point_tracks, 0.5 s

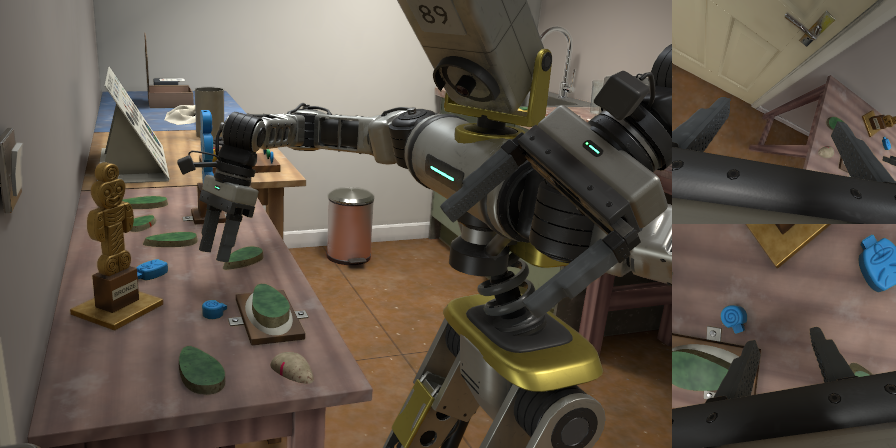R -210 44 1150, -26 96 9, -61 -23 76, 55. L 131 21 545, -75 65 13, -42 -61 67, 110. Base. Camera 514, 4 -94 -33
0: (230.6, 181.6, 1.140)
1: (224.2, 254.4, 1.121)
2: (204.0, 243.2, 1.178)
10: (612.4, 152.2, 0.529)
11: (452.7, 202.1, 0.589)
12: (544.5, 304.1, 0.501)
base: (0.000, 0.000, 0.000)

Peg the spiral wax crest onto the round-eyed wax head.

0: (222.2, 210.9, 1.061)
1: (224.7, 289.5, 1.059)
2: (199.7, 274.6, 1.111)
10: (612.7, 152.7, 0.529)
11: (452.9, 202.3, 0.589)
12: (544.7, 304.5, 0.501)
